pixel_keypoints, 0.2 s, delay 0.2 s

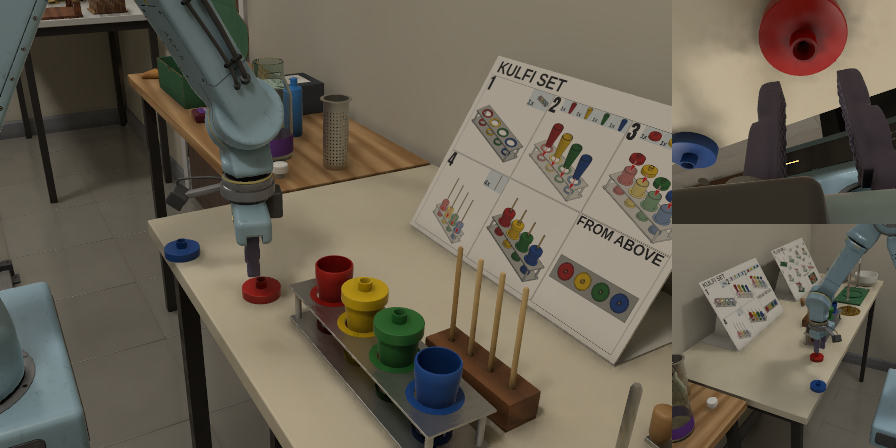R -114 42 921, -1 90 44, 20 43 -88, 28. Camera 496, 1 -90 -44

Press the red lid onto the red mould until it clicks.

R420444509
